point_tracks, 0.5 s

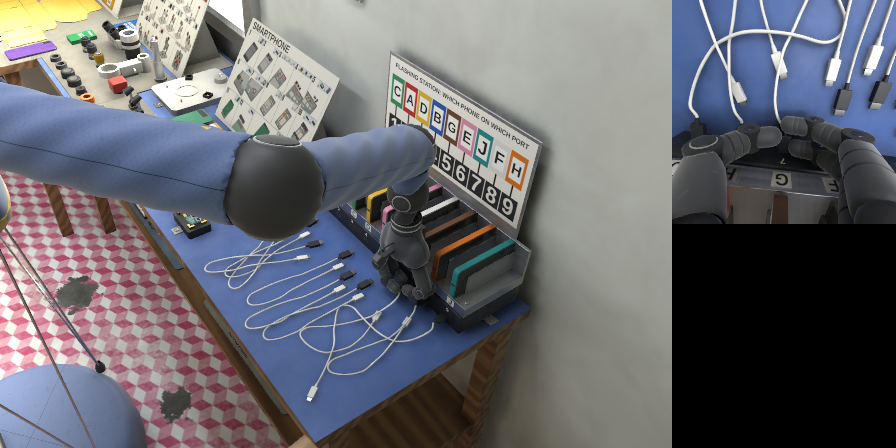R 140 137 1333, 3 74 67, -63 -51 59, 3, tips 0 -14 159, 15 5 159, -15 16 160. Base. Camera 1001, 1 -75 -66
0: (403.8, 247.6, 1.252)
1: (405.3, 291.4, 1.326)
2: (397.8, 285.2, 1.339)
3: (0.000, -0.014, 0.159)
4: (0.015, 0.005, 0.159)
5: (-0.015, 0.016, 0.160)
base: (0.000, 0.000, 0.000)

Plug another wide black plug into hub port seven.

0: (403.8, 246.8, 1.253)
1: (406.2, 291.5, 1.326)
2: (396.9, 283.9, 1.342)
3: (0.000, -0.020, 0.159)
4: (0.015, 0.018, 0.159)
5: (-0.015, 0.017, 0.159)
